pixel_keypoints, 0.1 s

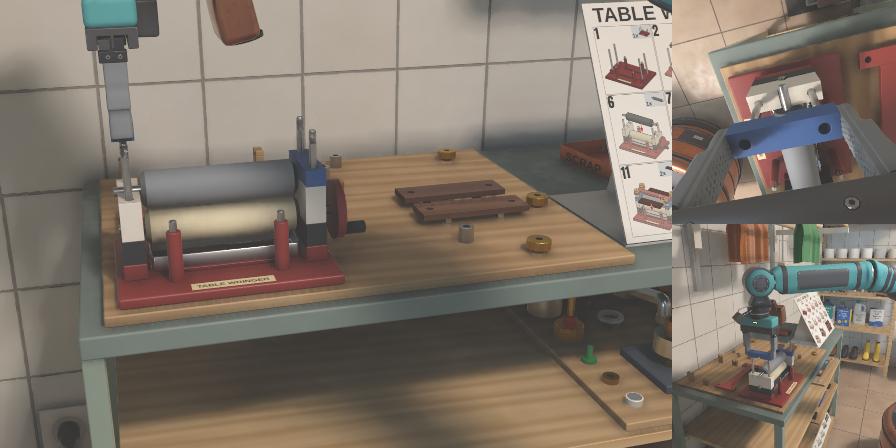R -217 -109 870, 1 94 35, -25 -34 91, 83. Camera 1149, -1 -94 -35

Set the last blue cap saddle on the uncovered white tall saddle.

R272163504285363507283330500
